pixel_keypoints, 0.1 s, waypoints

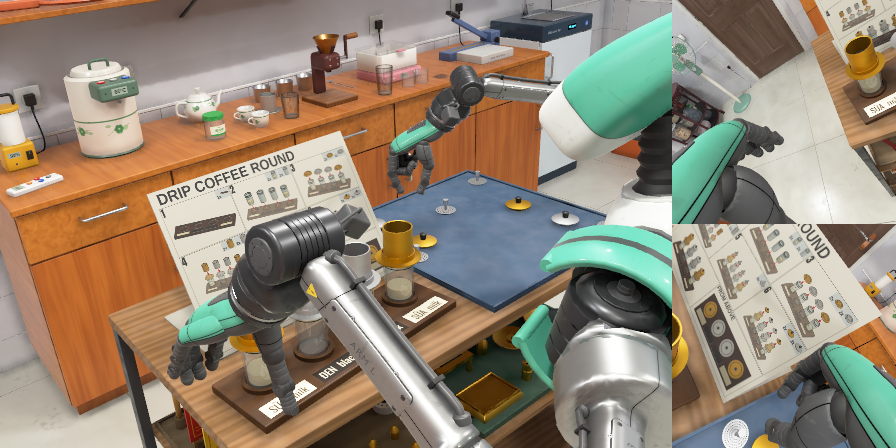R 144 -71 1308, 7 90 43, -97 -4 26, 12, tips 15 28 125, 15 66 126, 6 44 74, -10 40 66, -21 39 60. L -93 163 697, 7 90 44, 79 21 -57, 96, tips 15 12 123, 21 -106 124, 4 -106 125, -13 -107 122, -28 -104 102. Base. Camera 685, -7 -90 -43

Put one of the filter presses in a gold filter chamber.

R576384519586472515569469521t500499500i499501500m500500500r500500500l500500500 L393584500452763500370707499 B500500500
